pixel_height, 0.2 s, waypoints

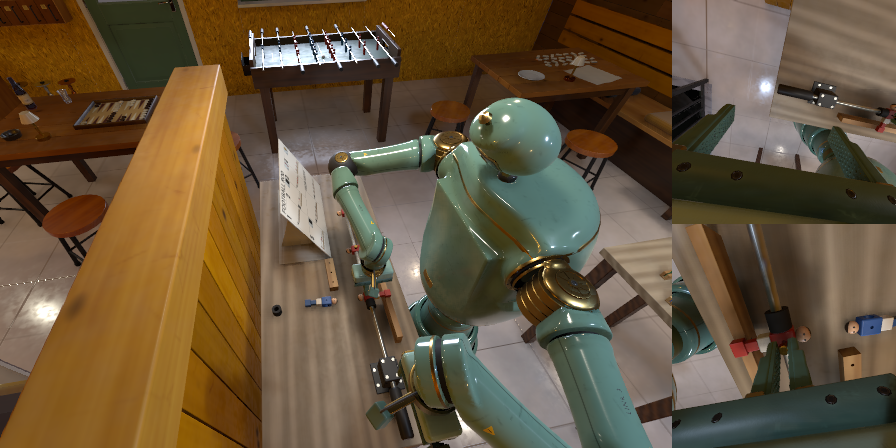R 96 833 484, 0 100 -1, -99 0 -17, 11. L 129 592 117, 0 100 0, -17 0 99, 110. Base. Camera 926, -1 74 68, 100 1 0

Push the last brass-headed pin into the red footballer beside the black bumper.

R368292081500500499489 B500500500
